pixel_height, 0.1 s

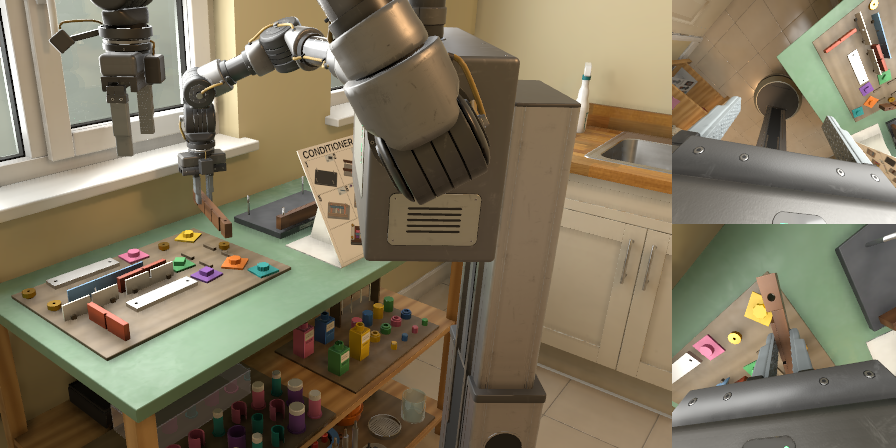R -324 574 1532, 0 100 0, 89 1 46, 17. L -281 242 895, 0 100 0, -2 0 100, 110. Base. Camera 693, 1 38 92, 100 -2 0

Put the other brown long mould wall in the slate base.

R213192124500464500483 L136135451 B500500500
